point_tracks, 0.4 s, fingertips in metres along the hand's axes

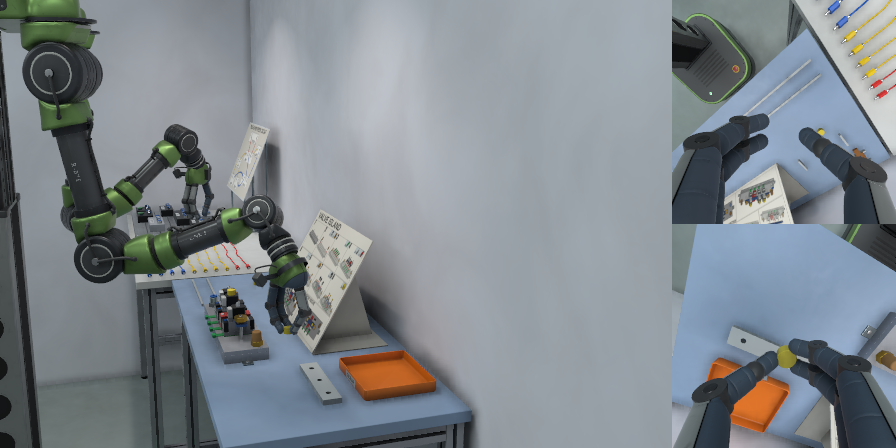R -96 210 1485, 1 98 20, -74 -13 66, 9, tips 0 -13 144, 12 13 146, -12 13 146. L -407 -34 2155, 0 98 20, 46 -18 87, 30, tips 0 24 145, 12 -23 147, -12 -23 147. Base. Camera 1453, 0 -98 -21
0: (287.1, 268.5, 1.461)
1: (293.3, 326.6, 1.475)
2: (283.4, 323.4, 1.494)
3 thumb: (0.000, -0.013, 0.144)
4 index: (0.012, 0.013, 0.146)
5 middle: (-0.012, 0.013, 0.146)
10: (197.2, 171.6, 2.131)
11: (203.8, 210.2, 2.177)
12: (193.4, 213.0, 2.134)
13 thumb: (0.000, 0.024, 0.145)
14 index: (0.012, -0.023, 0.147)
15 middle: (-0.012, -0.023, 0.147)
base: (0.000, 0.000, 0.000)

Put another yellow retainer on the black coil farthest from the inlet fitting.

0: (259.3, 254.0, 1.580)
1: (264.1, 307.1, 1.599)
2: (257.0, 305.5, 1.610)
3 thumb: (0.000, -0.001, 0.139)
4 index: (0.012, 0.003, 0.142)
5 middle: (-0.012, 0.002, 0.142)
10: (197.1, 171.6, 2.131)
11: (203.7, 210.2, 2.176)
12: (193.3, 212.9, 2.133)
14 index: (0.012, -0.024, 0.147)
